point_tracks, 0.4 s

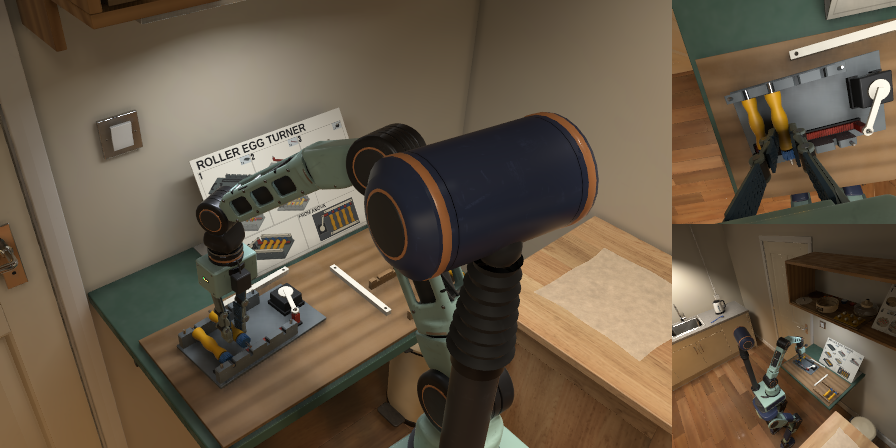R -201 203 1336, -2 81 59, 72 -40 57, 19. Camera 1030, 1 -81 -59
0: (227.7, 280.3, 1.265)
1: (224.2, 331.7, 1.325)
2: (240.4, 322.0, 1.347)

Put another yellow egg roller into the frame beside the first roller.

0: (227.5, 283.0, 1.268)
1: (225.6, 333.2, 1.330)
2: (238.6, 325.4, 1.348)
